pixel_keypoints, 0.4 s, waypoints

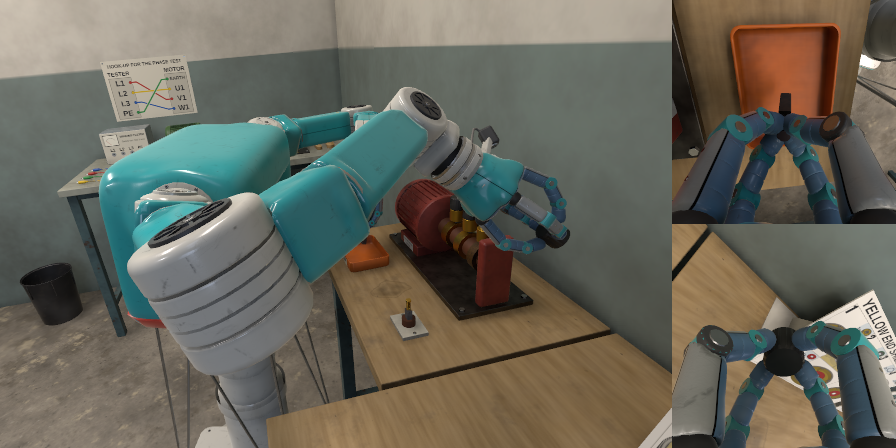R 258 5 507, 83 54 16, 6 19 -98, 23, tips 0 -17 121, 17 0 122, 0 19 122, -19 0 122. L 72 -1 1018, -3 96 28, -53 23 -81, 1, tips 0 7 121, 7 0 122, 0 -7 122, -7 0 122. Base. Camera 505, -8 -91 -40

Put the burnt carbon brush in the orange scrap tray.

R632424500701502485714508515t499513493i480502489m496473484r528502481 L530433504527506507530504501t500470472i459500451m500541451r541500451 B500500500
